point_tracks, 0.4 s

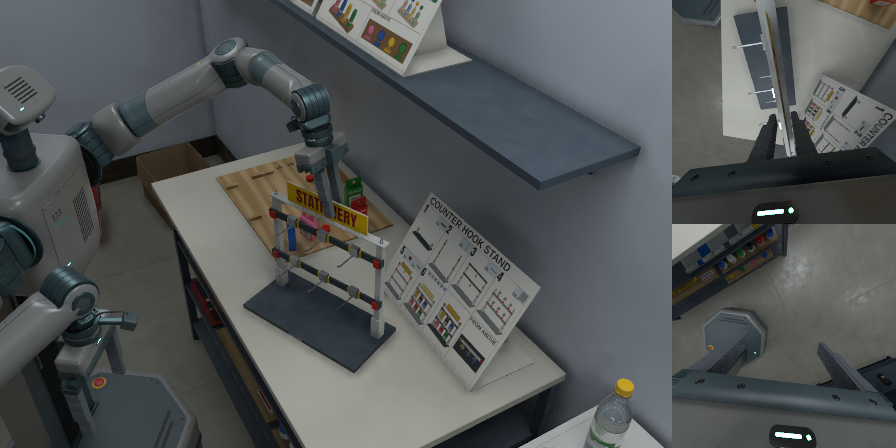R -428 318 1222, 0 80 60, -12 59 -79, 128. L -4 -37 1543, 20 87 46, 61 -47 63, 26. Base. Camera 1999, 0 -80 -60
0: (88.3, 351.3, 1.150)
1: (118.1, 365.1, 1.281)
2: (86.0, 429.7, 1.164)
10: (322.8, 160.1, 1.488)
11: (339.4, 202.6, 1.557)
12: (327.2, 211.7, 1.528)
base: (0.000, 0.000, 0.000)

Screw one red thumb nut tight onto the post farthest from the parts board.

0: (88.3, 351.1, 1.151)
1: (118.2, 365.1, 1.281)
2: (86.0, 429.5, 1.164)
10: (322.8, 155.1, 1.481)
11: (339.5, 198.1, 1.550)
12: (327.2, 207.1, 1.520)
